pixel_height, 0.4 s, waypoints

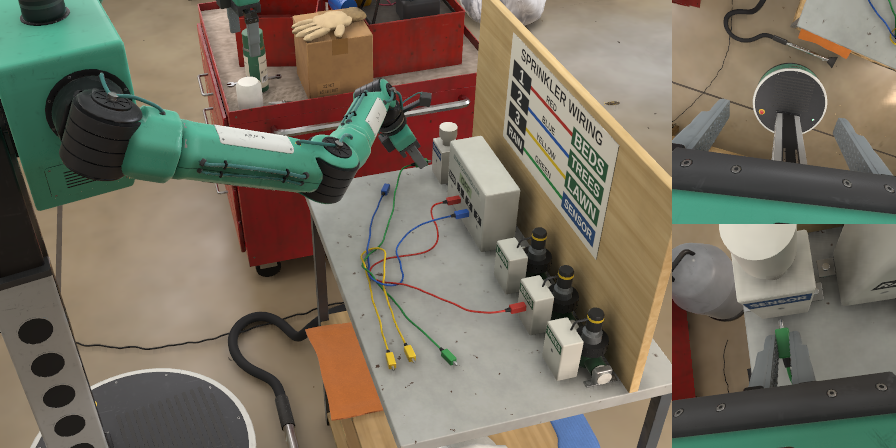R 149 1111 1618, 49 86 12, 26 -1 -97, 13. L -216 776 1587, 0 100 0, 41 0 -91, 110. Base. Camera 1167, -2 62 78, 100 4 0

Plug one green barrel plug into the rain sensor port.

R423159057500500500487 L243037391500500500500 B500500500
